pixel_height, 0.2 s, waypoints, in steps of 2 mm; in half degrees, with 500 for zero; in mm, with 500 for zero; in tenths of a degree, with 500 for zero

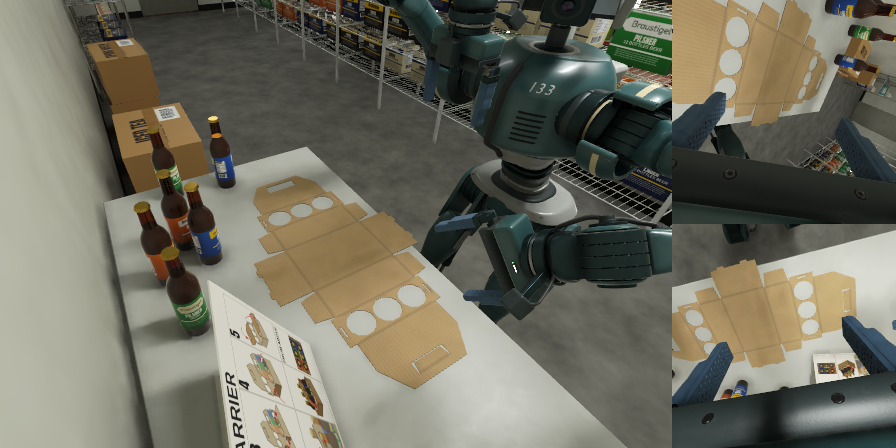R 208 273 642, 0 100 0, 51 0 -86, 110. L 195 424 406, -52 64 56, -42 -77 49, 110. Base. Camera 1507, 1 65 76, 100 -1 0

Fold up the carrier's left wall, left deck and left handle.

R451104617 L467276530484510488500 B500500500
